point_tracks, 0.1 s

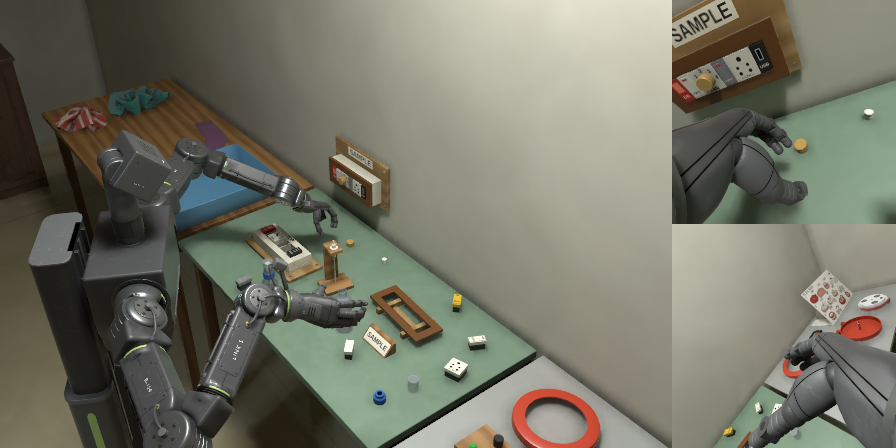R 14 150 1520, 50 -15 85, 83 35 -43, 81, tips 13 -10 103, 18 89 104, 3 90 105, -11 90 102, -24 88 86. L -26 14 2279, 31 88 36, -64 47 -61, 41, tips 13 -12 104, 20 -65 105, 5 -66 105, -8 -34 56, -18 -33 50. Base. Camera 1378, -4 -83 -56
0: (311.2, 310.0, 1.418)
1: (321.8, 285.9, 1.541)
2: (362.4, 305.2, 1.498)
3: (0.013, -0.010, 0.103)
4: (0.018, 0.089, 0.104)
5: (0.003, 0.090, 0.105)
6: (-0.011, 0.090, 0.102)
7: (-0.024, 0.088, 0.086)
10: (314.5, 192.8, 2.236)
11: (320.3, 232.1, 2.261)
12: (333.1, 222.7, 2.298)
13: (0.013, -0.012, 0.104)
14: (0.020, -0.065, 0.105)
15: (0.005, -0.066, 0.105)
16: (-0.008, -0.034, 0.056)
17: (-0.018, -0.033, 0.050)
base: (0.000, 0.000, 0.000)

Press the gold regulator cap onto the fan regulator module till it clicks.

0: (311.1, 310.1, 1.417)
1: (321.7, 286.0, 1.541)
2: (362.3, 305.3, 1.498)
10: (329.5, 190.2, 2.266)
11: (337.4, 228.6, 2.289)
12: (347.4, 219.2, 2.330)
14: (0.020, -0.064, 0.105)
17: (-0.018, -0.033, 0.051)
